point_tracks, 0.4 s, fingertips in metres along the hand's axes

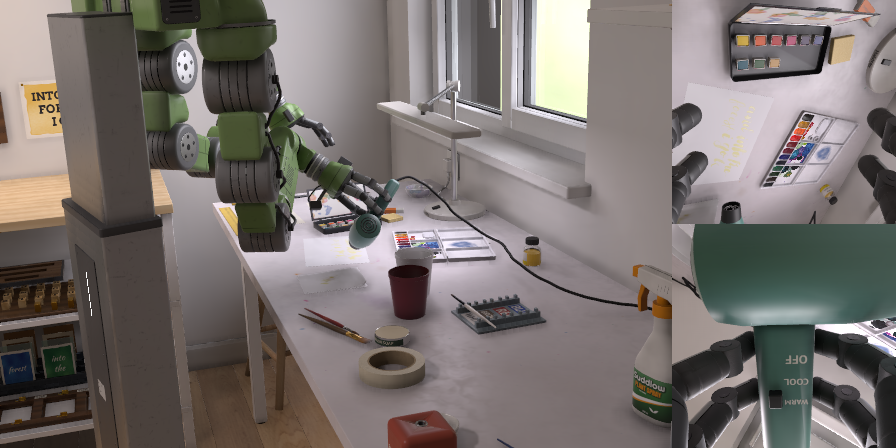R 97 -38 1928, 84 54 0, -16 26 95, 29, tips 18 -22 146, 18 23 146, -18 23 146, -18 -22 146. L -69 -179 2252, 55 81 21, 76 -59 27, 109, tips 19 63 147, 18 -62 147, -18 -63 146, -18 63 147. Base. Camera 649, -5 -96 -27
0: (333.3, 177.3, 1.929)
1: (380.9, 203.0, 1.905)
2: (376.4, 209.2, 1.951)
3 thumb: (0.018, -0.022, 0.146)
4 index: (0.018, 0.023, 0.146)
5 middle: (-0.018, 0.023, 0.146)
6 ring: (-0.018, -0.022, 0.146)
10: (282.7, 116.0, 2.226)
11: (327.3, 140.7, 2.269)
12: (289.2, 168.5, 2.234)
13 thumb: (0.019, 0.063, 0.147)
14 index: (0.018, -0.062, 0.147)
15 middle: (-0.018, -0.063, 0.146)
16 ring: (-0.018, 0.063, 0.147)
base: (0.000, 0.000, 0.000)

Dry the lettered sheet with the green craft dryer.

0: (332.9, 175.5, 1.942)
1: (379.5, 201.9, 1.926)
2: (376.3, 206.2, 1.958)
3 thumb: (0.018, 0.010, 0.130)
4 index: (0.019, -0.024, 0.117)
5 middle: (-0.017, -0.024, 0.116)
6 ring: (-0.017, 0.023, 0.118)
10: (282.6, 116.0, 2.226)
11: (327.3, 140.6, 2.269)
12: (289.1, 168.5, 2.234)
13 thumb: (0.019, 0.063, 0.146)
14 index: (0.018, -0.063, 0.147)
